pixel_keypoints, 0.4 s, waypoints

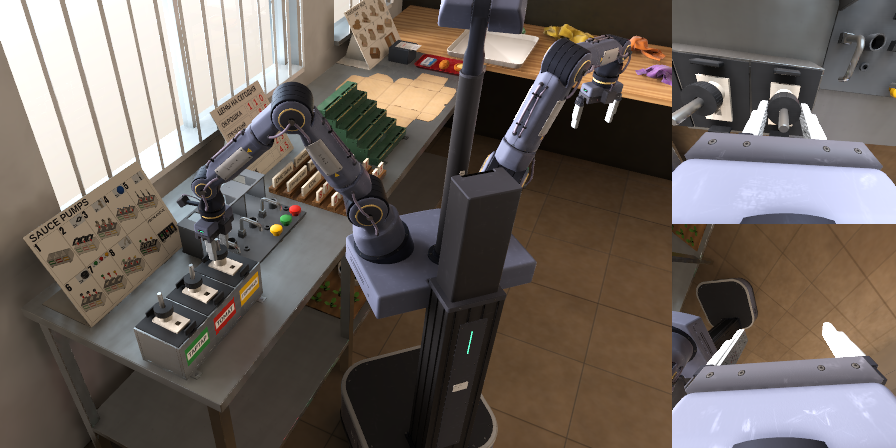R 772 -311 1783, 0 79 62, 95 -19 24, 110. L -320 71 1618, 0 79 62, 43 -56 71, 45. Base. Camera 1232, 0 -79 -62

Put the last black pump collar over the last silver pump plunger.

R764289500 L377486501392536491374541512 B500500500
